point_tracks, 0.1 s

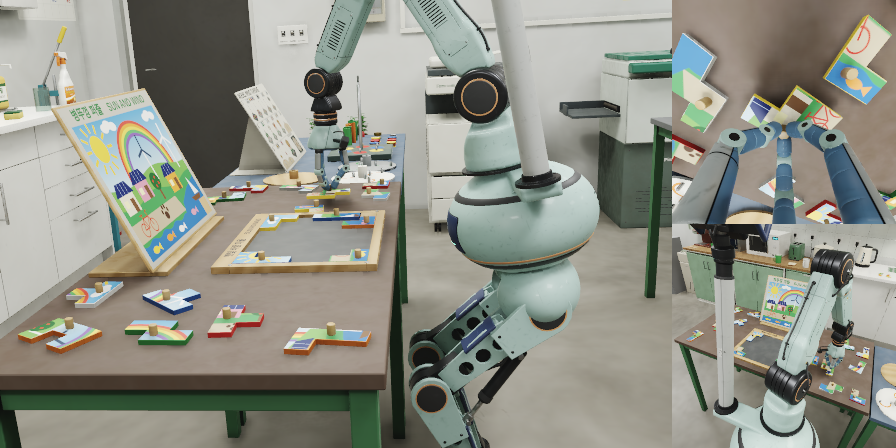R -18 -100 1789, 5 97 26, -100 4 3, 6, tips 0 -11 146, 9 6 146, -9 6 147. Base. Camera 402, -6 -97 -26
0: (325.4, 135.2, 1.759)
1: (333.1, 182.7, 1.789)
2: (322.7, 183.2, 1.790)
3: (0.000, -0.011, 0.146)
4: (0.009, 0.006, 0.146)
5: (-0.009, 0.006, 0.147)
base: (0.000, 0.000, 0.000)

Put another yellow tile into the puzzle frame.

0: (324.8, 126.5, 1.743)
1: (331.4, 174.6, 1.774)
2: (323.3, 175.1, 1.773)
3: (0.000, 0.004, 0.138)
4: (-0.009, -0.005, 0.133)
5: (0.010, -0.006, 0.133)
